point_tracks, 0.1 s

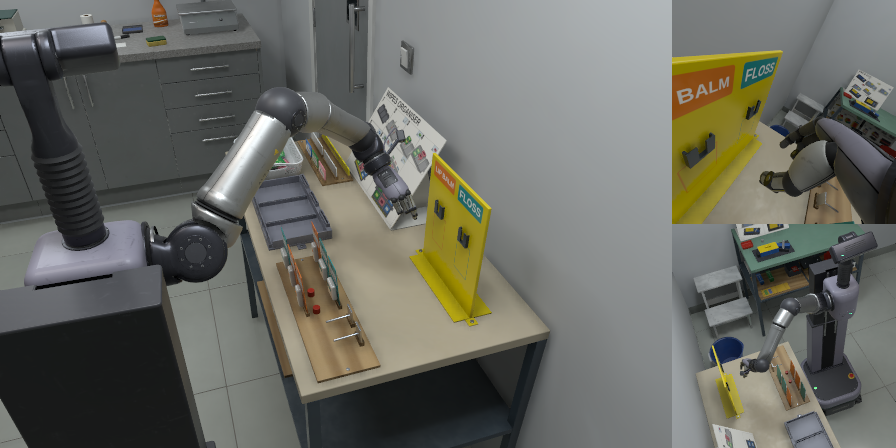R 169 -34 1246, 42 67 62, 30 54 -79, 25, tips 12 14 104, 12 66 105, 5 37 62, -9 34 55. Base. Camera 1744, -1 -82 -57
0: (390.0, 170.4, 1.172)
1: (404.6, 203.4, 1.264)
2: (412.6, 213.5, 1.228)
3: (0.012, 0.014, 0.104)
4: (0.012, 0.066, 0.105)
5: (0.005, 0.037, 0.062)
6: (-0.009, 0.034, 0.055)
base: (0.000, 0.000, 0.000)

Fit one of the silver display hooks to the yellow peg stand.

0: (377.4, 195.5, 1.154)
1: (392.8, 227.5, 1.245)
2: (400.6, 238.5, 1.209)
3: (0.013, 0.013, 0.104)
4: (0.012, 0.066, 0.106)
6: (-0.009, 0.034, 0.056)
